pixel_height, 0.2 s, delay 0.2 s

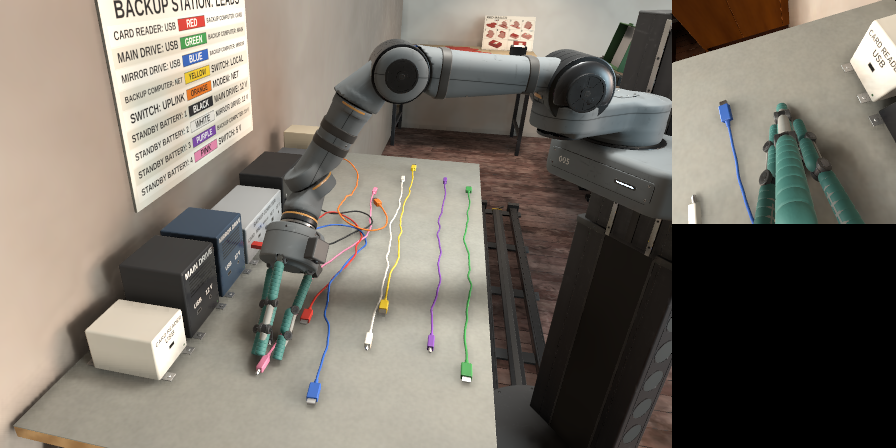R -104 528 609, -21 69 -70, -93 -36 -8, 26. Base. Camera 552, 1 45 89, 100 -1 0

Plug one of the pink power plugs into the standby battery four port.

R264351020498501501500 B500500500
